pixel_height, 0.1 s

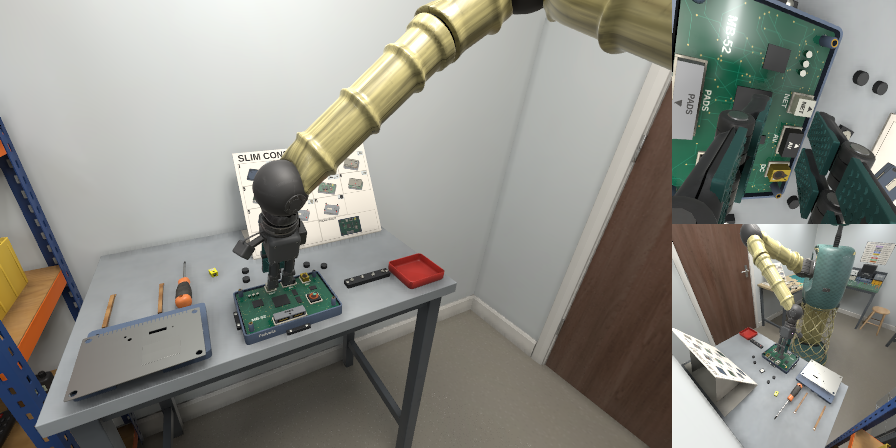R -120 375 533, -16 92 35, -40 -38 83, 31. Base. Camera 472, 0 44 90, 100 -1 0

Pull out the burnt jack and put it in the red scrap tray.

R293261090476501489500 B500500500
